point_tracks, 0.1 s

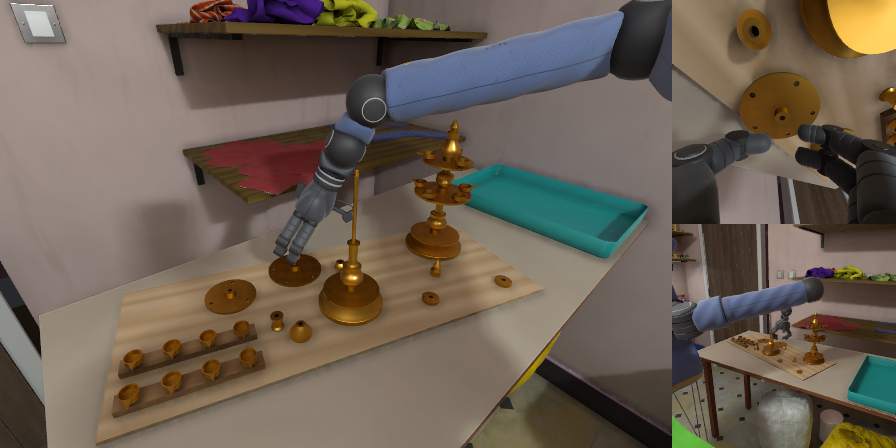R -100 61 744, -45 80 40, -23 33 -91, 28, tips 0 -26 159, 15 25 160, -15 25 160. Camera 478, 2 -87 -49
0: (313.1, 206.4, 0.696)
1: (294.2, 246.0, 0.766)
2: (286.5, 254.9, 0.722)
3: (0.000, -0.026, 0.159)
4: (0.015, 0.025, 0.160)
5: (-0.015, 0.025, 0.160)

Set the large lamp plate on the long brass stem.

0: (313.0, 208.8, 0.698)
1: (293.9, 247.9, 0.769)
2: (286.2, 256.9, 0.724)
3: (0.000, -0.027, 0.159)
4: (0.015, 0.025, 0.161)
5: (-0.015, 0.025, 0.161)
